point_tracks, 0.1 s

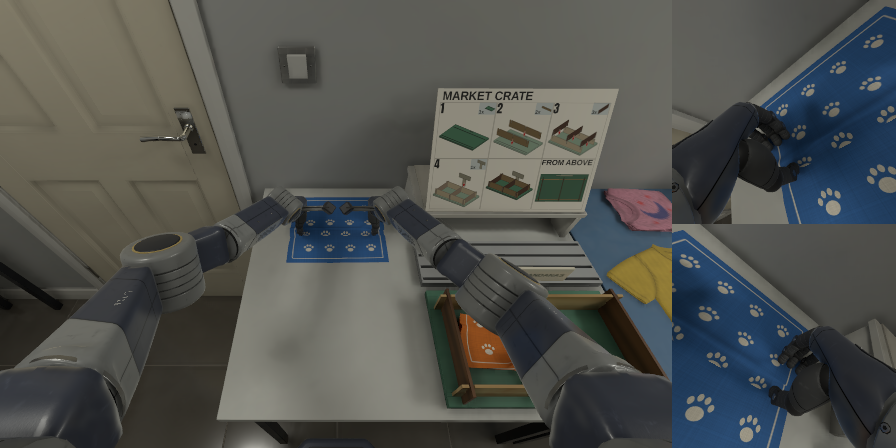R 110 5 928, 0 64 77, -1 -77 64, 35, tips 15 25 124, 21 73 125, 4 75 125, -13 71 122, -28 73 109. L -101 5 929, 0 64 77, 0 77 -64, 34, tips 15 -24 124, 21 -74 125, 4 -72 124, -13 -70 121, -27 -72 109. Base. Head 0 50. Camera 728, 0 -64 -77
0: (376.6, 195.8, 0.836)
1: (373.2, 232.1, 0.911)
2: (371.7, 217.6, 0.946)
3: (0.015, 0.025, 0.124)
4: (0.021, 0.073, 0.125)
5: (0.004, 0.075, 0.125)
6: (-0.013, 0.071, 0.122)
7: (-0.028, 0.073, 0.109)
10: (296.4, 195.7, 0.836)
11: (299.7, 231.9, 0.911)
12: (301.0, 217.6, 0.946)
13: (0.015, -0.024, 0.124)
14: (0.021, -0.074, 0.125)
15: (0.004, -0.072, 0.124)
16: (-0.013, -0.070, 0.121)
17: (-0.027, -0.072, 0.109)
base: (0.000, 0.000, 0.000)
head: (0.001, 0.869)

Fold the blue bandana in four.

0: (376.7, 196.6, 0.837)
1: (373.4, 232.1, 0.914)
2: (372.0, 219.0, 0.945)
3: (0.016, 0.027, 0.123)
4: (0.021, 0.071, 0.125)
5: (0.004, 0.074, 0.125)
6: (-0.013, 0.070, 0.122)
7: (-0.028, 0.071, 0.109)
10: (296.2, 196.2, 0.838)
11: (299.5, 231.6, 0.914)
12: (300.7, 218.7, 0.946)
13: (0.015, -0.027, 0.124)
14: (0.021, -0.071, 0.125)
15: (0.004, -0.070, 0.124)
16: (-0.013, -0.068, 0.121)
17: (-0.027, -0.070, 0.109)
